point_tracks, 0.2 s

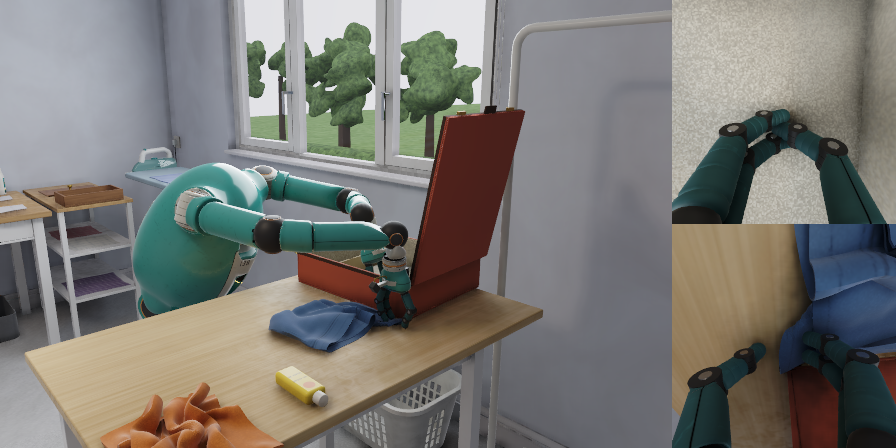R 158 248 1458, 7 94 33, -66 -21 72, 40, tips 0 -29 146, 12 28 147, -12 28 147. L 141 198 1668, 27 96 -3, -72 18 -67, 0, tips 0 -5 139, 12 -2 145, -12 10 137. Base. Camera 624, -1 -97 -25
0: (394.0, 276.1, 1.419)
1: (404.0, 321.7, 1.437)
2: (387.1, 314.2, 1.480)
3: (0.000, -0.029, 0.146)
4: (0.012, 0.028, 0.147)
5: (-0.012, 0.028, 0.147)
10: (371.4, 250.6, 1.671)
11: (380.1, 290.2, 1.661)
12: (384.5, 288.5, 1.674)
13: (0.000, -0.005, 0.139)
14: (0.012, -0.002, 0.145)
15: (-0.012, 0.010, 0.137)
base: (0.000, 0.000, 0.000)

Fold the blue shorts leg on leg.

0: (394.8, 277.4, 1.420)
1: (404.8, 322.9, 1.438)
2: (387.8, 315.3, 1.481)
5: (-0.012, 0.027, 0.146)
10: (371.9, 257.2, 1.678)
11: (380.2, 296.7, 1.670)
12: (384.7, 294.8, 1.684)
13: (0.000, -0.001, 0.143)
14: (0.012, -0.001, 0.145)
15: (-0.012, 0.001, 0.145)
